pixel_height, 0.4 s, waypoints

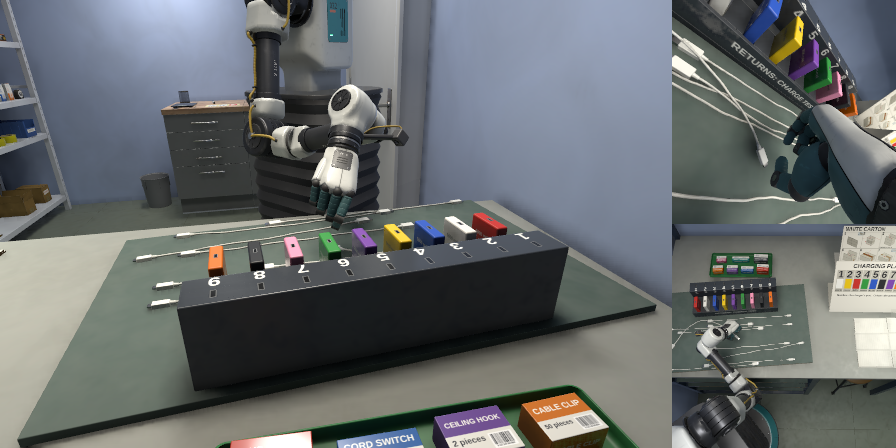R -10 284 670, -25 97 4, -4 3 -100, 8, tips 17 30 107, 18 64 108, 6 43 74, -10 40 66, -22 39 59. Base. Camera 347, -1 39 92, 100 2 0

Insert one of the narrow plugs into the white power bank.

R333223067498555502499t500500500i500500500m500500500r500500500l500500500 B500500500
